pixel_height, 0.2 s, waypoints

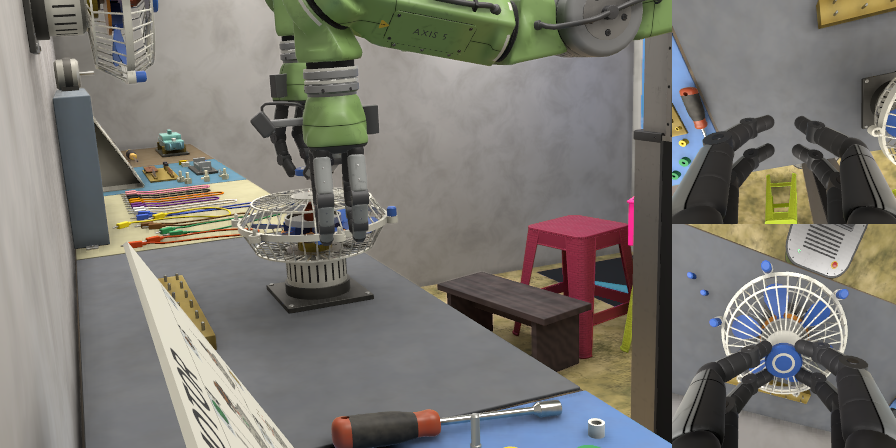R -48 162 1109, 0 100 1, 62 1 -78, 24, tips 18 -20 145, 18 20 146, -18 20 146, -18 -21 146. L -8 197 857, 0 100 0, -9 0 100, 22, tips 19 19 146, 18 -19 147, -18 -19 146, -18 18 147. Base. Camera 355, -1 22 98, 100 7 0

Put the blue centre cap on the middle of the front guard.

R309167191499501500485t500505499i500493498m500491497r500508498 L340226158500501499499i500499500m500500500r500500500 B500500500
